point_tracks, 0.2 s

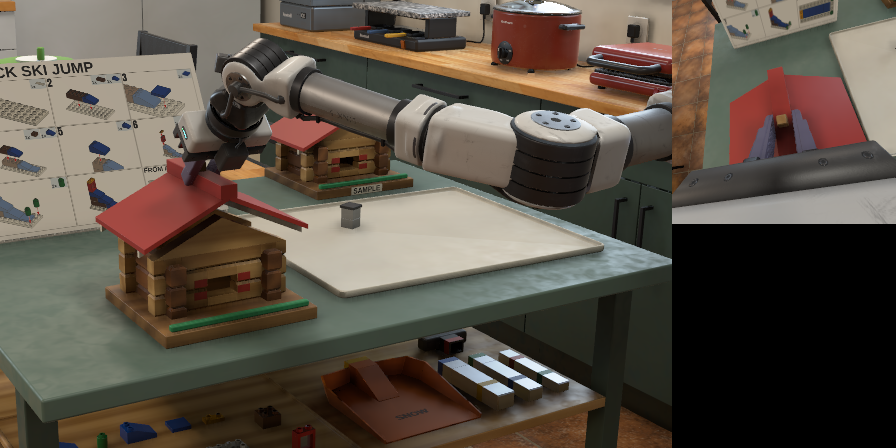R -181 -68 1486, -39 49 78, 85 -14 51, 24. Base. Camera 545, 2 -96 -28
0: (228.1, 121.1, 1.392)
1: (184.8, 173.8, 1.474)
2: (214.5, 170.2, 1.497)
base: (0.000, 0.000, 0.000)

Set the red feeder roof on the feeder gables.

0: (229.3, 124.6, 1.396)
1: (193.9, 175.9, 1.484)
2: (207.7, 174.2, 1.494)
